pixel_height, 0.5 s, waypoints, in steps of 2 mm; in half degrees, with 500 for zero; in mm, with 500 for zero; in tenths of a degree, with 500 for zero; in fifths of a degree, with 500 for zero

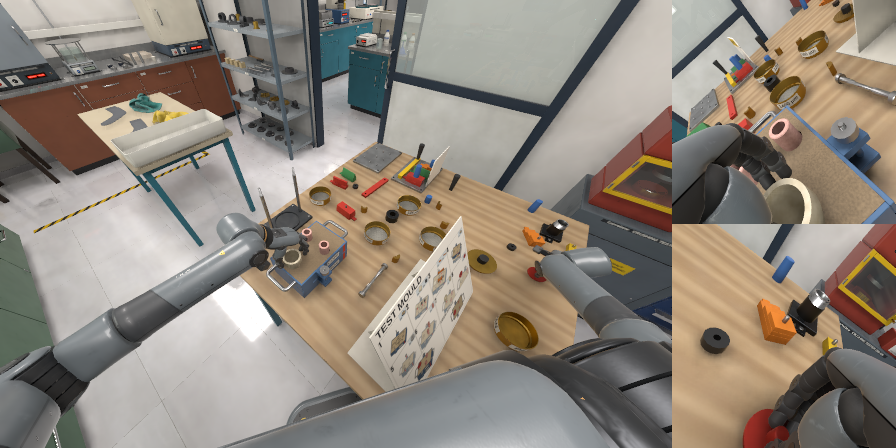R 703 687 385, 0 100 1, 75 0 66, 9, tips 17 32 124, 25 58 125, 6 56 125, -13 40 66. L -135 588 379, 0 100 0, -74 0 -67, 64, tips 16 -6 124, 27 -87 125, 6 -87 125, -13 -40 67. Base. Head -14 49. Camera 1566, 0 75 66, 100 0 0

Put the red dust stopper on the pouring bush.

R551262467501500500491t502512497i499493498m500495497r500500495 L288246517500500500501t500500500i500500500m500500500r500500500 B500500500 E501500
